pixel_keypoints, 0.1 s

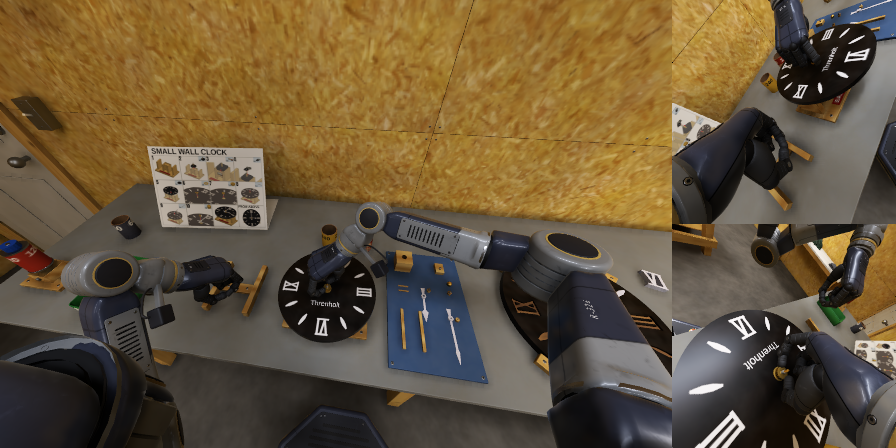R -27 164 582, -2 71 70, -96 19 -22, 0, tips 7 37 106, 27 57 108, 6 45 70, -10 42 62, -22 41 56. L -256 168 528, 0 71 70, -68 52 -52, 0, tips 17 -40 106, 20 -51 108, 6 -44 68, -10 -41 60, -22 -40 55. Base. Camera 635, 0 -71 -70

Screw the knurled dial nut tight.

R488551501t506504499i497494497m500500500l500500500 L371561500386610497396598504t501498499i500503499m500500500r500500499l500500500 B500500500
